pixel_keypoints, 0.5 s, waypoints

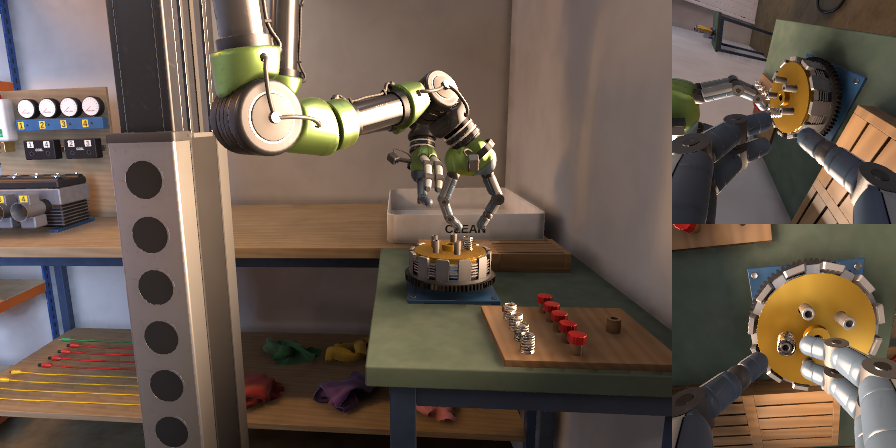R 246 -4 897, 4 98 20, -99 1 12, 26, tips 0 -22 145, 12 21 146, -12 21 146. L 201 -66 1038, 0 65 -76, -11 76 64, 21, tips 0 20 145, 12 -18 146, -12 -18 146. Base. Camera 1167, -3 -98 -20

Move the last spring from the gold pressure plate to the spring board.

R632404500642502501621501500t500504500i500496500m500496500 L585407499590466501596439497t500500500i500500500m500501500 B500500500
